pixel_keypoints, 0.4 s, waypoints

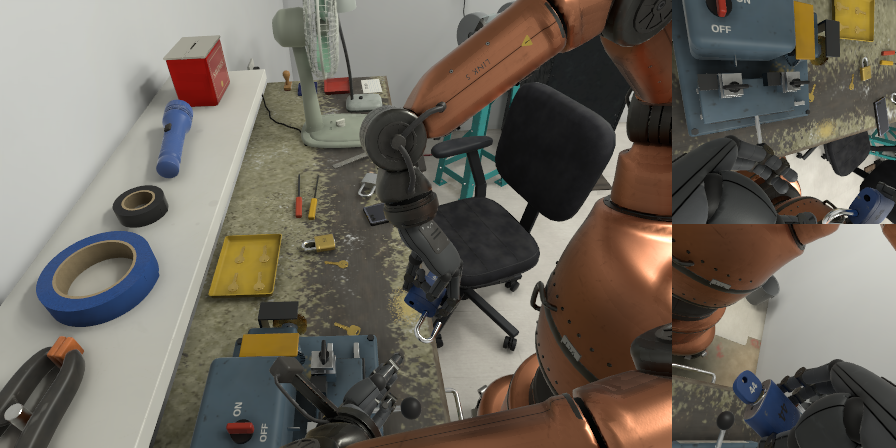R 116 88 589, -19 73 66, 77 53 -35, 38, tips 7 24 106, 21 74 107, 2 76 110, -8 34 56. L 65 172 515, 63 -50 60, 21 -63 -74, 28, tips 13 -19 104, 19 -60 105, 5 -60 105, -8 -34 55. Camera 768, -7 -75 -66

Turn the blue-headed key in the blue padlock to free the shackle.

R620503494572584490600612501t503521494i499492500m500488499r500500500 L498818518569690509555715516t500500500i500499500r500500500
